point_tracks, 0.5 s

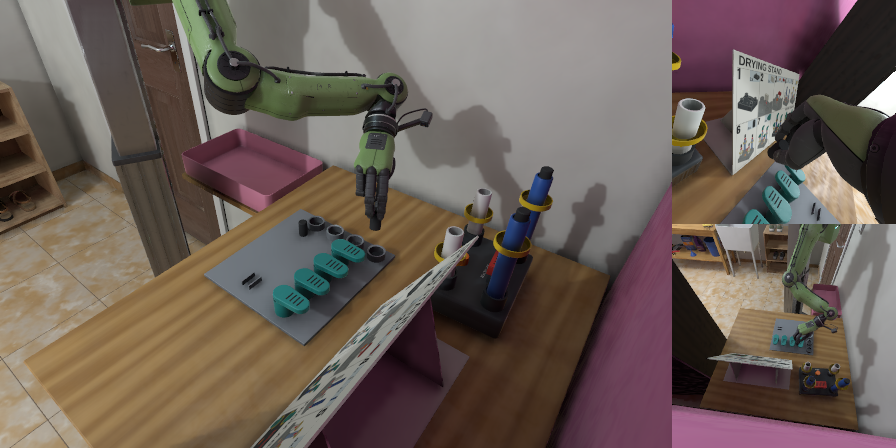R 75 -26 772, -5 94 33, -24 31 -92, 12, tips 15 32 124, 24 59 125, 6 60 125, -10 43 55. Base. Camera 662, 0 -79 -61
0: (381.8, 142.6, 0.732)
1: (377.1, 206.2, 0.787)
2: (374.5, 211.1, 0.757)
3: (0.015, 0.032, 0.124)
4: (0.024, 0.059, 0.125)
5: (0.006, 0.060, 0.125)
6: (-0.010, 0.043, 0.055)
base: (0.000, 0.000, 0.000)

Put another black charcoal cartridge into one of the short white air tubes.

0: (445.6, 129.6, 0.666)
1: (431.9, 195.5, 0.734)
2: (431.2, 200.3, 0.717)
3: (0.017, 0.050, 0.118)
4: (0.023, 0.051, 0.123)
5: (0.005, 0.051, 0.121)
6: (-0.011, 0.042, 0.056)
